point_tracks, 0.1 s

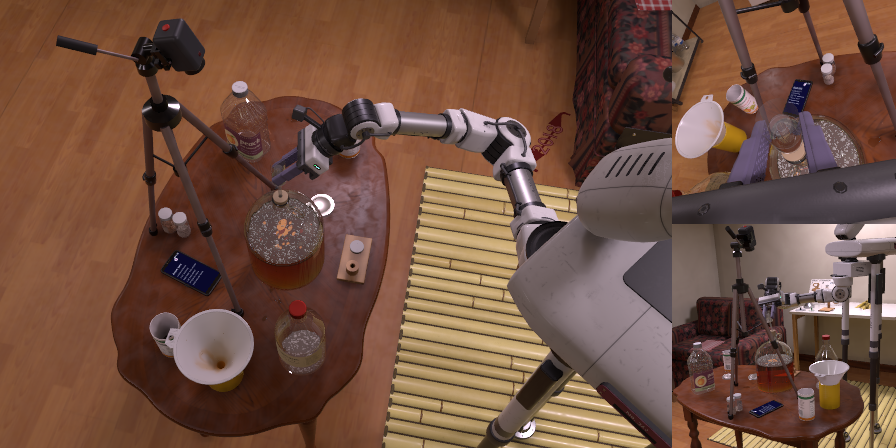R -121 -109 1544, -77 45 46, -3 -74 67, 31. Base. Camera 1639, 0 -51 -86
0: (320.7, 144.0, 1.489)
1: (277.8, 180.4, 1.527)
2: (278.3, 163.8, 1.561)
base: (0.000, 0.000, 0.000)

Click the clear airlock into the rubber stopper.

0: (320.9, 152.3, 1.478)
1: (278.1, 180.0, 1.535)
2: (278.2, 172.4, 1.546)
